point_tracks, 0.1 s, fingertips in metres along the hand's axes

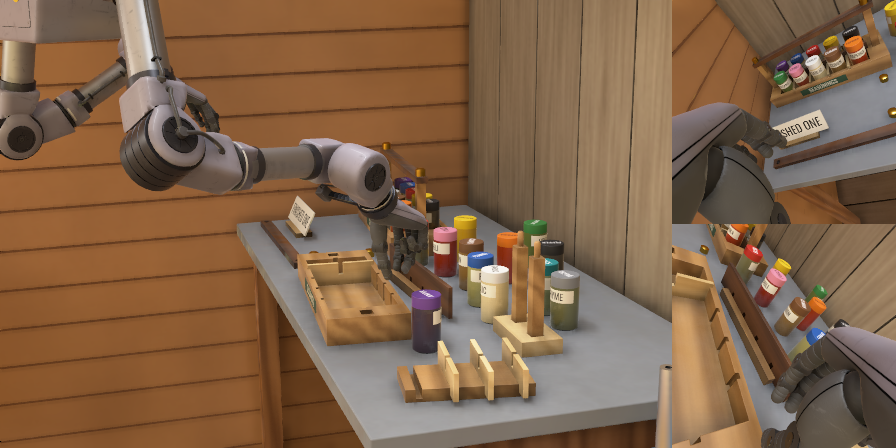R 98 74 1643, 6 95 30, 59 -28 76, 23, tips 15 28 124, 22 66 125, 5 66 125, -11 40 66, -27 38 59. L -316 -191 2148, 3 97 24, -81 16 -56, 96, tips 15 12 123, 26 -105 124, 5 -106 125, -16 -106 122, -40 -102 103. Base. Camera 588, -3 -97 -24
0: (390.3, 198.3, 1.607)
1: (386.1, 270.7, 1.627)
2: (400.1, 262.8, 1.659)
3 thumb: (0.015, 0.028, 0.124)
4 index: (0.022, 0.066, 0.125)
5 middle: (0.005, 0.066, 0.125)
6 ring: (-0.011, 0.040, 0.066)
7 little: (-0.027, 0.038, 0.059)
10: (187.6, 81.1, 2.119)
11: (167.3, 139.0, 2.115)
12: (214.4, 133.0, 2.181)
13 thumb: (0.015, 0.012, 0.123)
14 index: (0.026, -0.105, 0.124)
15 middle: (0.005, -0.106, 0.125)
16 ring: (-0.016, -0.106, 0.122)
17 little: (-0.040, -0.102, 0.103)
base: (0.000, 0.000, 0.000)

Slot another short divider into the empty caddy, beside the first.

0: (399.7, 203.7, 1.557)
1: (394.7, 278.2, 1.578)
2: (412.6, 270.7, 1.606)
10: (187.7, 81.1, 2.119)
11: (167.3, 139.0, 2.115)
12: (214.4, 133.0, 2.181)
